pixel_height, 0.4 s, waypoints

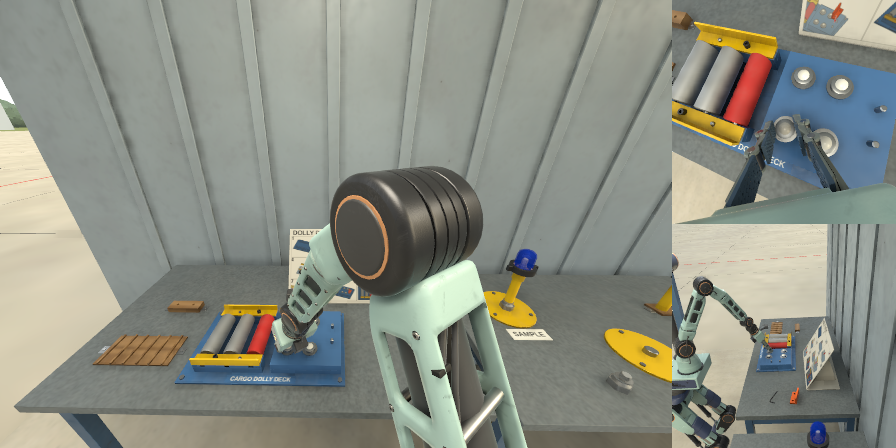R -143 597 462, -26 87 41, 85 0 53, 32. Base. Camera 663, 0 41 91, 100 0 0

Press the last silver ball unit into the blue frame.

R287341069501501500512
